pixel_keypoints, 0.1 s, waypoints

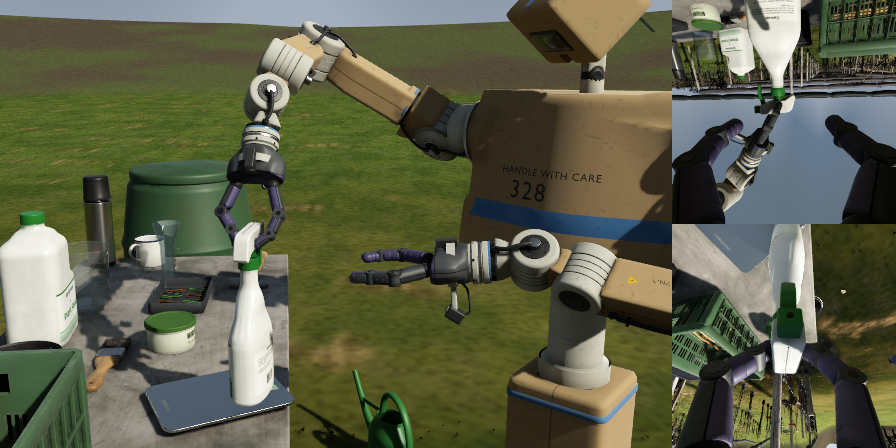R -135 23 1036, -9 95 -29, 98 4 -19, 17, tips 0 -15 145, 0 18 146. L 43 62 991, -97 5 22, -20 22 -95, 84, tips 0 51 146, 0 -50 146. Camera 1434, -1 -98 -22

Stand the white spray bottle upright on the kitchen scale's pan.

R402411522384518522398518524t500534480i500452464 L612558502523579498534547502t500500500i500499500
